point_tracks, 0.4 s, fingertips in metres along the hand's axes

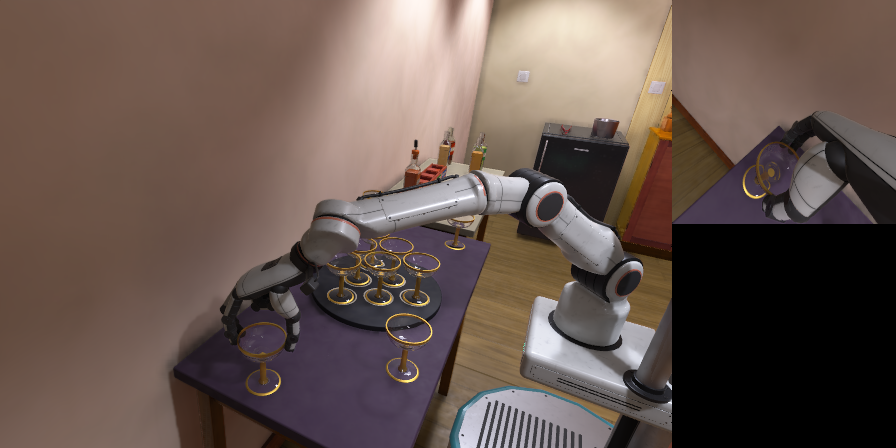R -146 229 819, -4 91 42, -97 -13 18, 89, tips 21 12 177, 34 124 178, 9 123 178, -14 57 86, -30 57 77. Base. Camera 674, 5 -91 -42
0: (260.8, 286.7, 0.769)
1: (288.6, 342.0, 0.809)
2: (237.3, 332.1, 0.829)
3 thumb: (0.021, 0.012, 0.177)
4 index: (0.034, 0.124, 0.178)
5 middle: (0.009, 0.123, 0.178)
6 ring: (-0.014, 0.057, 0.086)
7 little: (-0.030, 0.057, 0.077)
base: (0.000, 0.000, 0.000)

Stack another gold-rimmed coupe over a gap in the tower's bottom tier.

0: (264.2, 274.9, 0.769)
1: (288.2, 330.2, 0.810)
2: (243.9, 321.8, 0.827)
3 thumb: (0.022, 0.029, 0.176)
4 index: (0.033, 0.115, 0.178)
5 middle: (0.009, 0.116, 0.177)
6 ring: (-0.014, 0.058, 0.081)
7 little: (-0.030, 0.058, 0.073)
